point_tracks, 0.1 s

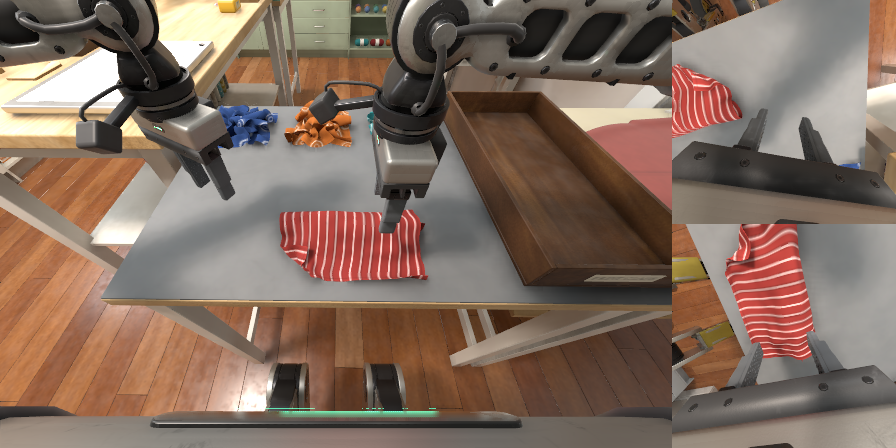R 70 -27 344, 0 60 80, 1 -80 60, 62. L -189 -61 370, 0 60 80, -87 -40 30, 45. Base. Head 0 53. Camera 352, 0 -61 -80
0: (402.7, 127.2, 0.249)
1: (387.1, 227.4, 0.320)
2: (380.4, 184.3, 0.369)
10: (169.3, 105.9, 0.274)
11: (197.6, 176.1, 0.380)
12: (227.6, 190.7, 0.360)
base: (0.000, 0.000, 0.000)
head: (0.001, 0.920)

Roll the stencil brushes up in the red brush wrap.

0: (398.0, 127.3, 0.252)
1: (383.7, 227.4, 0.322)
2: (377.3, 183.3, 0.374)
10: (169.4, 105.9, 0.274)
11: (197.6, 176.1, 0.380)
12: (227.7, 190.7, 0.360)
